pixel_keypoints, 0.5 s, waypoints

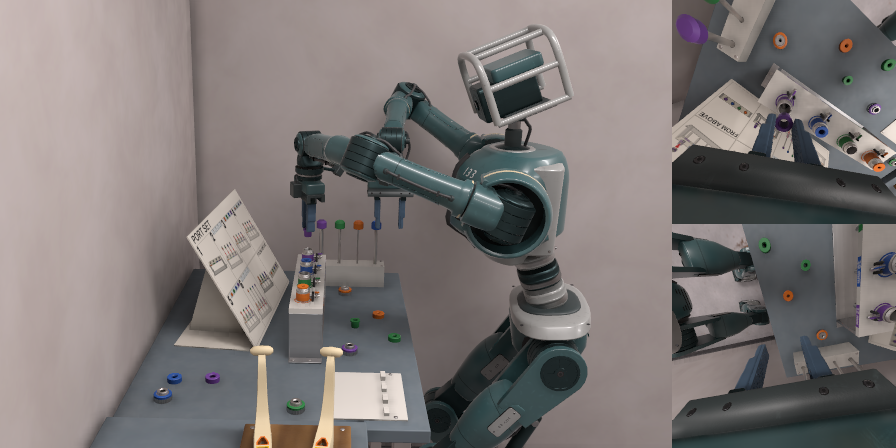R 132 -2 1820, -1 96 30, -100 -1 1, 45. L -69 3 1846, -3 95 30, 34 29 -89, 24. Base. Camera 1525, 2 -96 -29

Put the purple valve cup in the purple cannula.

L472446503473517506470511501 B500500500
